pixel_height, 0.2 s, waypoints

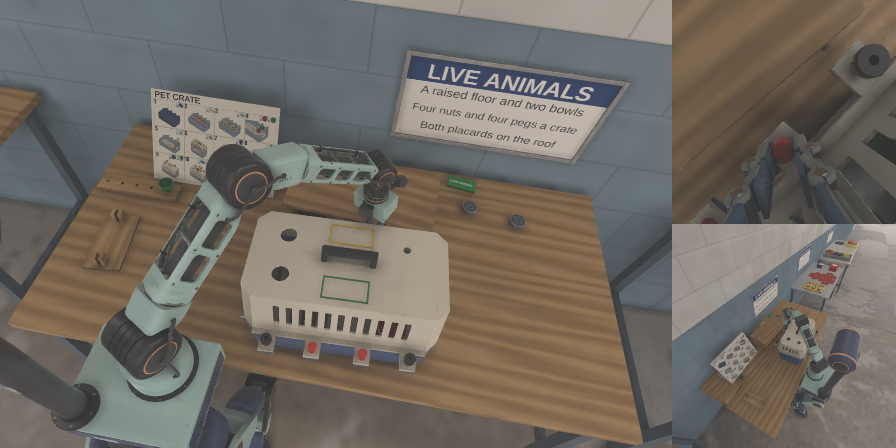R 158 1017 716, 9 99 10, 77 0 -64, 20. Base. Camera 1192, 4 81 58, 100 -5 0

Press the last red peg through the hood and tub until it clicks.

R372228176500500500490 B500500500
